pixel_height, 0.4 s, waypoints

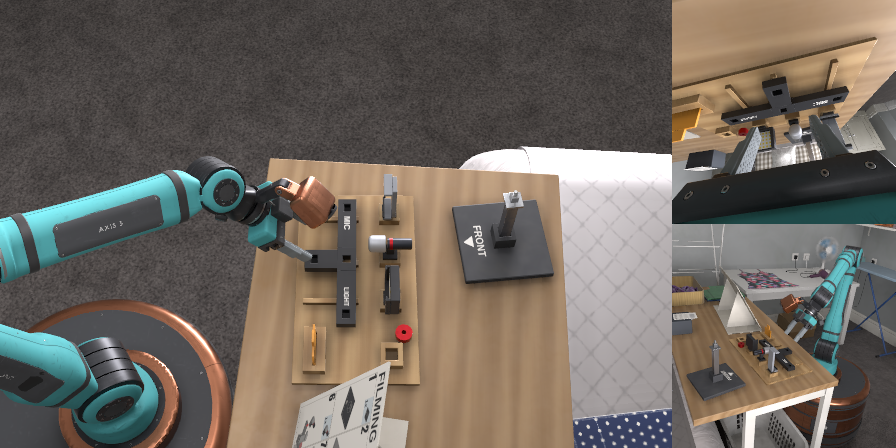R -88 1372 790, 63 77 -1, 1 0 100, 68. Camera 1482, -2 86 51, 100 2 0

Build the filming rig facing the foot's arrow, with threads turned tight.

R303247074500500501500
